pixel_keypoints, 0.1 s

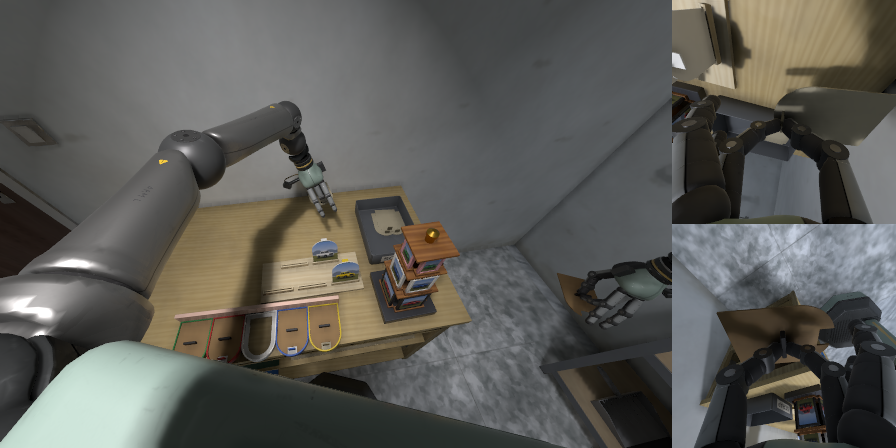R 703 196 629, -24 57 79, -28 73 -62, 0, tips 0 -10 144, 23 78 145, 0 8 146, -23 84 143. L -49 -95 817, 33 62 71, -28 -65 71, 0, tips 0 6 143, 23 -77 145, 0 -9 144, -23 -78 145. Base. Head 11 50. Camera 743, 0 -64 -77

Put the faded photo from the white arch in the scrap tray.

R803578497746596502750610494t500514493i500499500m500477487r500503498 L471421499485457500486462500t500484490i500500499m500523487r500500500 B507461442
